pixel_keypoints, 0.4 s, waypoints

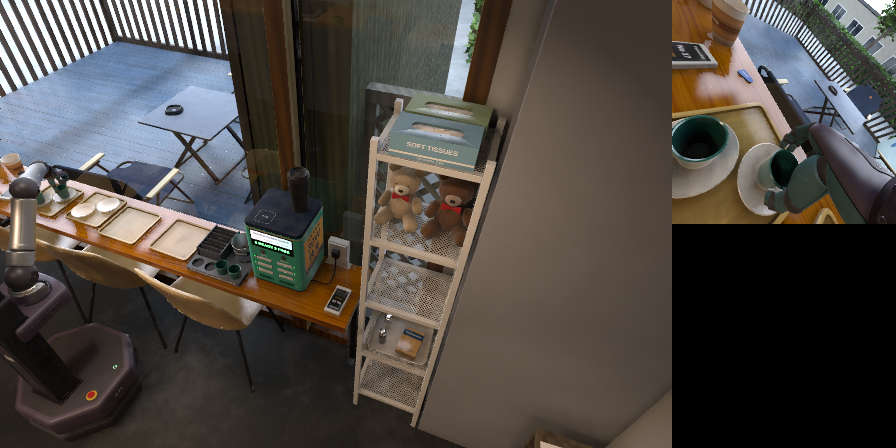R -1435 -186 2259, 0 73 68, -20 -67 72, 66, tips 15 6 125, 24 87 126, 6 87 126, -10 40 66, -22 39 59. Base. Camera 1474, 0 -73 -68

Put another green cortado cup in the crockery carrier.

R216418500225451504228440497t500512500i500490500m500487500r500500500l500500500 B500500500
